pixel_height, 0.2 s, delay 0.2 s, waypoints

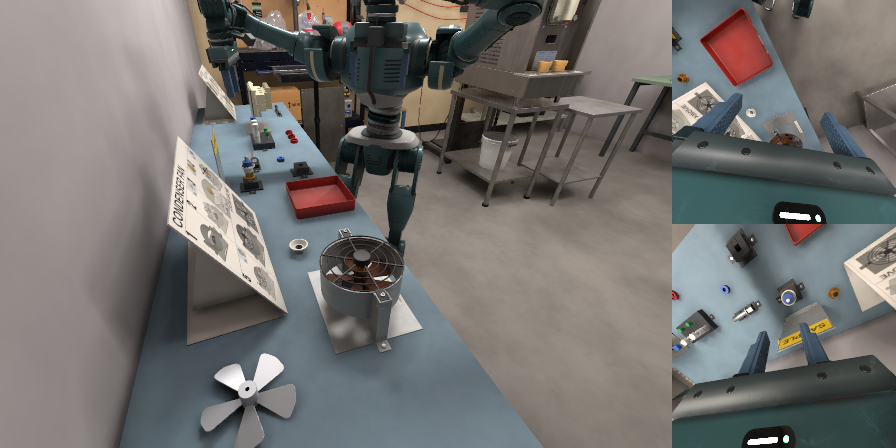R -309 179 983, 3 99 10, -1 10 -100, 43. L 100 128 811, 0 100 0, 92 0 -39, 110. Base. Camera 508, 0 56 83, 100 0 0

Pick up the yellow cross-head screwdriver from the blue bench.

R197113259510614505499 L376081378 B500500500
